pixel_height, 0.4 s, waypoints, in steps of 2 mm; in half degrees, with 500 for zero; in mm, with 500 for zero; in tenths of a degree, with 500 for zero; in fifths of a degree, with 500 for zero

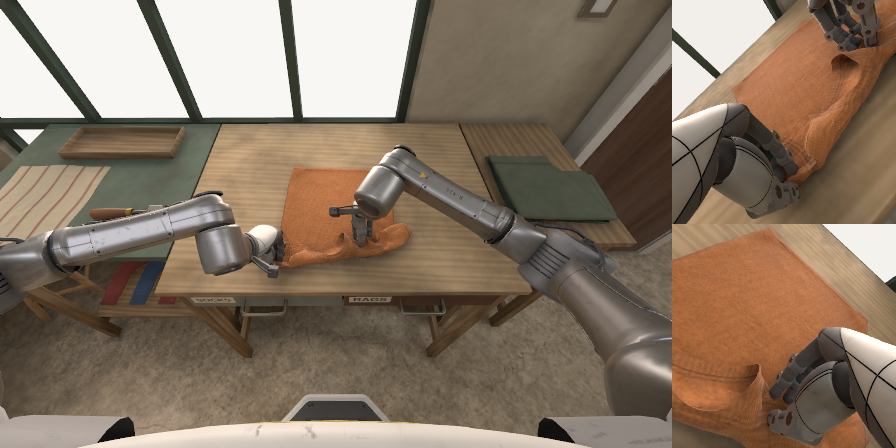R 64 629 432, 2 97 -26, -5 26 97, 13, tips 16 34 134, 25 61 136, 6 65 135, -12 62 132. L -153 633 365, 0 100 0, -26 0 -96, 8, tips 16 -37 134, 25 -60 136, 6 -61 135, -12 -56 131. Base. Head 0 53. Camera 1454, 0 80 60, 100 0 0

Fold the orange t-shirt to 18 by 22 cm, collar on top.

R359237412500500500487t501505500i500492499m500492500r500490500 L274259410500500500493t501495500i500509499m500508500r500505500
